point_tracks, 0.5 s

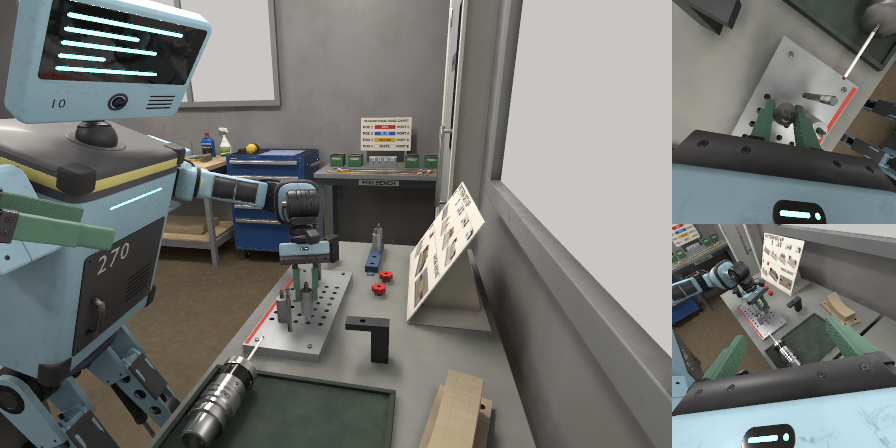R -267 1 387, 64 20 74, 71 20 -67, 110. L -67 163 838, 5 100 -3, -100 5 -8, 27. Base. Camera 508, -2 -95 -32
0: (-89.6, 195.1, 0.298)
1: (67.3, 212.7, 0.430)
2: (98.8, 237.9, 0.343)
10: (303.2, 241.7, 0.842)
11: (295.3, 295.0, 0.836)
12: (316.0, 293.6, 0.840)
base: (0.000, 0.000, 0.000)

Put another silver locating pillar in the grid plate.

10: (303.5, 244.4, 0.844)
11: (301.7, 297.2, 0.840)
12: (310.4, 296.6, 0.842)
